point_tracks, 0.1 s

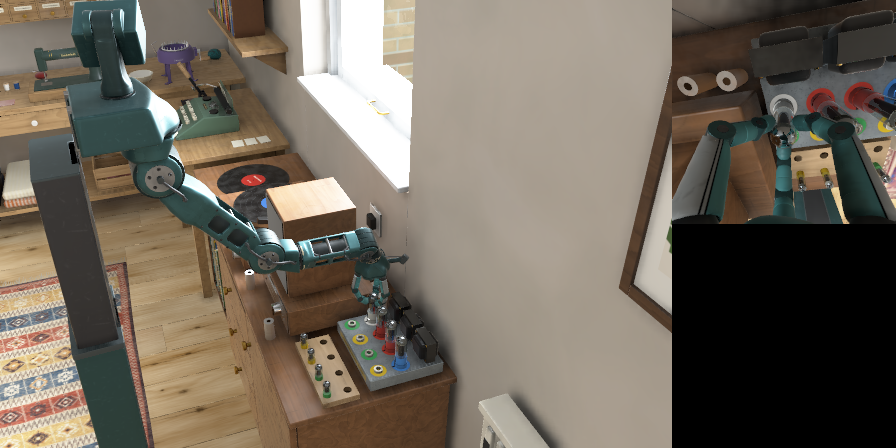R 105 211 1928, 5 85 52, -34 50 -80, 23, tips 0 -20 151, 17 10 152, -17 10 151. Base. Camera 1295, -2 -85 -52
0: (371.1, 262.5, 1.866)
1: (374.2, 293.0, 1.945)
2: (369.8, 302.0, 1.911)
3: (0.000, -0.020, 0.151)
4: (0.017, 0.010, 0.152)
5: (-0.017, 0.010, 0.151)
base: (0.000, 0.000, 0.000)

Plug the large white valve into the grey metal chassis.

0: (370.9, 261.6, 1.865)
1: (372.8, 293.9, 1.938)
2: (369.9, 299.7, 1.915)
3: (0.000, 0.007, 0.136)
4: (-0.018, -0.008, 0.126)
5: (0.017, -0.010, 0.125)
